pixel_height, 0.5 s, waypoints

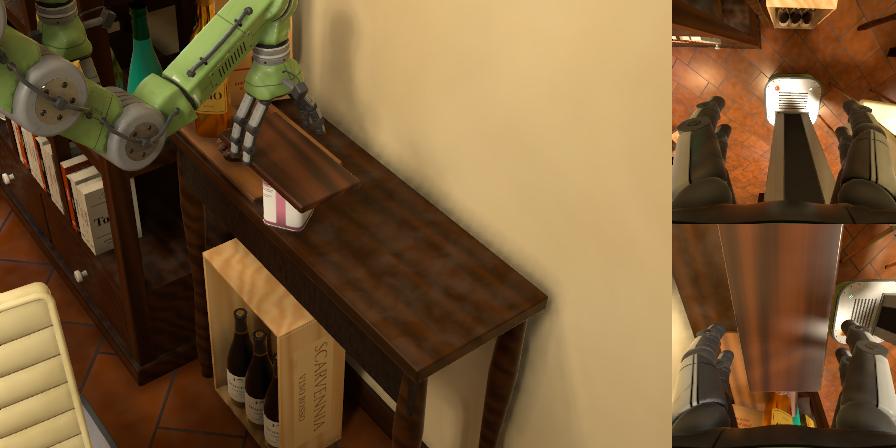R -74 904 1282, 6 100 -7, -80 0 -60, 126, tips 18 -74 147, 18 73 147, -18 73 147, -18 -73 147. L -405 834 1279, 0 100 0, 59 0 -81, 126, tips 18 74 147, 18 -74 147, -18 -74 147, -18 74 147. Camera 1057, 2 65 76, 100 -3 0

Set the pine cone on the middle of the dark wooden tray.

R245096172503500503467t500517500i500478499m500478500r500522499 L072099223500500500500
